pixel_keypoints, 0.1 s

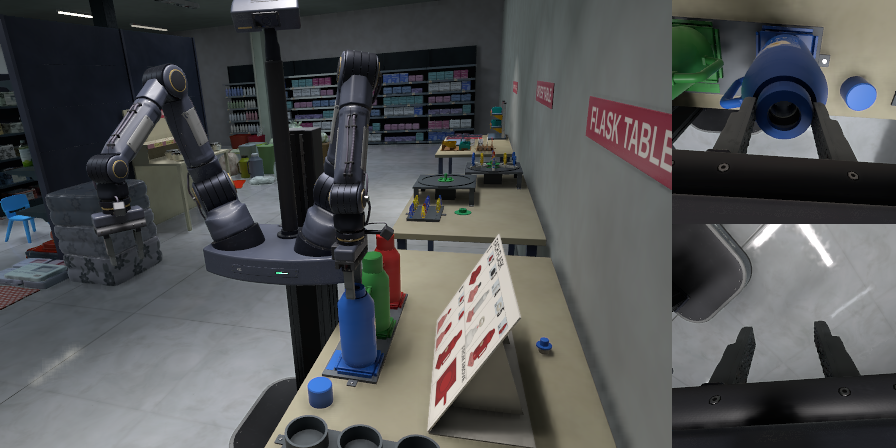R -523 83 1111, 6 95 30, -80 23 -55, 53. L 44 155 1065, 8 95 31, -33 32 -89, 49. Base. Camera 690, -6 -95 -30

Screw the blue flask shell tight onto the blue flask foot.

R282480500 L514527501513604505520588497
